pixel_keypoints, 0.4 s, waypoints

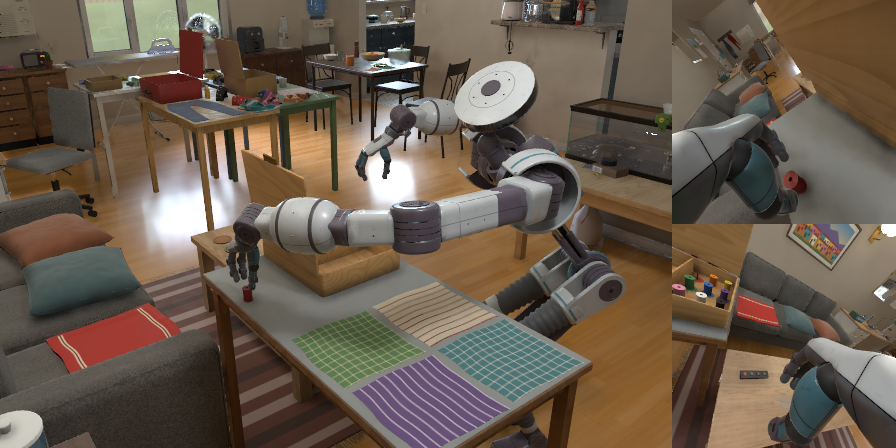R 154 -195 2394, 3 92 40, -99 7 -8, 59, tips 21 18 153, 30 97 155, 6 97 155. L -264 162 1769, 2 92 38, 57 30 -76, 47, tips 21 -24 153, 30 -92 155, 6 -92 154. Base. Camera 915, -3 -92 -40

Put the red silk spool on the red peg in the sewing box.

R537383500548425500527427499t500500500i500499500m500500500 L408540507415601509407589505t500498500i500502500m500501500 B500500500
